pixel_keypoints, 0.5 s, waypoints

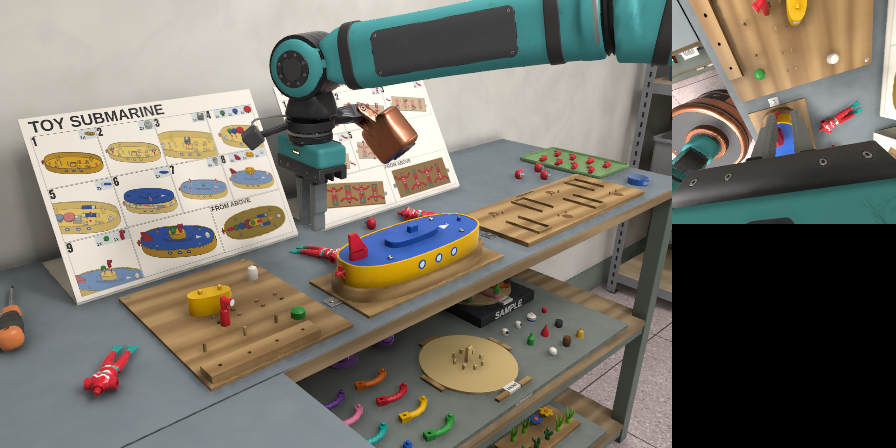R -35 -7 902, 1 93 38, -58 -30 75, 20. Base. Camera 460, -1 -93 -38

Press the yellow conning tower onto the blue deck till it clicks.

R362441474374565474366549478 B500500500
